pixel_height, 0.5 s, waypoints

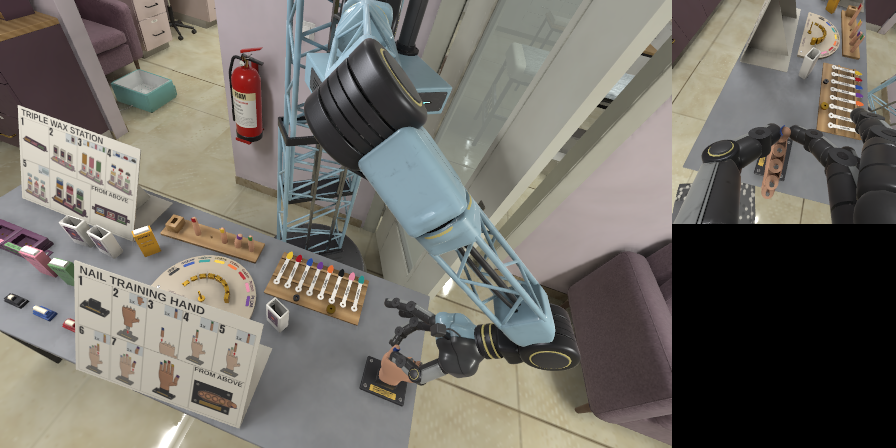R 238 660 225, -64 76 14, 13 -7 99, 8, tips 0 -15 174, 30 95 176, 0 15 177, -30 95 176. Base. Camera 884, 12 76 64, 99 -15 0

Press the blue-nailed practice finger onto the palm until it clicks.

R399348232500500500492t500518492i500500500m500467483r500500500 B500500500
